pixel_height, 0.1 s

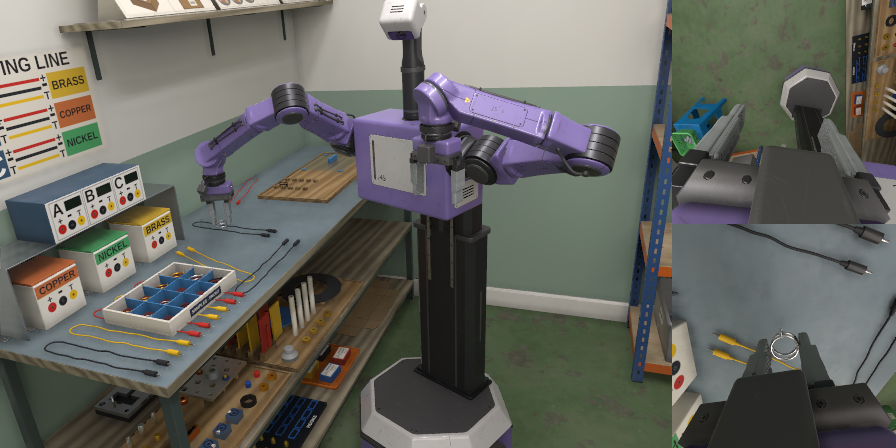R -410 620 1654, 0 100 1, 100 0 -4, 36. L 188 413 1168, 0 100 0, -69 0 73, 94. Base. Camera 714, -3 37 93, 100 8 0

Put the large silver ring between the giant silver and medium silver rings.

R211228094499510500490 L436192301
